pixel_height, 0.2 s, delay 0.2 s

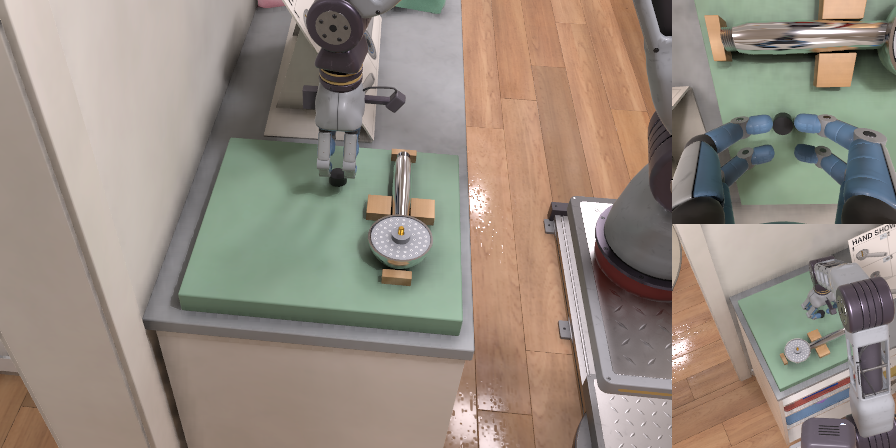R 17 710 833, 1 100 0, -10 0 -100, 21, tips 18 -18 131, 18 18 130, -18 18 131, -18 -19 130. Camera 785, 1 71 70, 100 -2 0

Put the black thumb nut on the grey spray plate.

R337170059500500500501t500500500i500500500m500501500r500499500
